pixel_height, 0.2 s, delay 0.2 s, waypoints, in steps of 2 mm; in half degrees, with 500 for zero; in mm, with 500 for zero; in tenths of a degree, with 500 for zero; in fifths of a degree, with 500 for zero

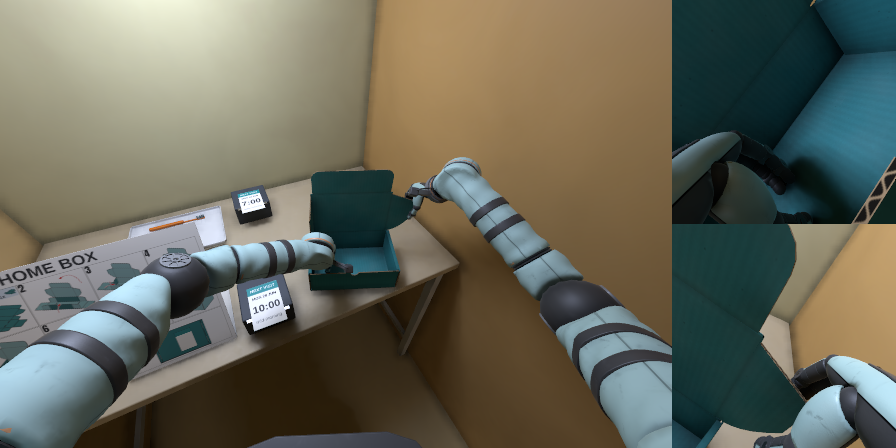R 203 464 546, -22 97 1, 1 -1 100, 30, tips 12 18 105, 18 61 106, 3 61 106. L -18 626 479, 0 100 0, -13 0 -99, 27, tips 12 -19 104, 17 -59 105, 3 -58 104. Base. Head -2 40. Camera 1440, 0 69 73, 100 0 0

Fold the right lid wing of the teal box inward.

R402220485508501509499t500500500i500500500m500500500 L328268400500500501497t501497500i501503500m500500500 B500500500 E498501
